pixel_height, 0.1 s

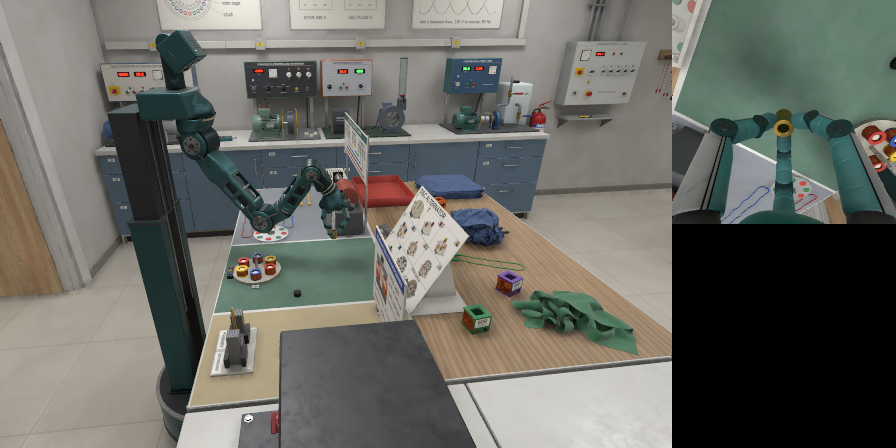R -15 616 1252, 0 100 0, -97 0 -24, 17, tips 0 -19 152, 15 9 151, -13 7 152. Base. Camera 752, 0 42 91, 100 1 0

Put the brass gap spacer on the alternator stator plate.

R332230137500500500485t500521489i477484484m523485484 B441500490
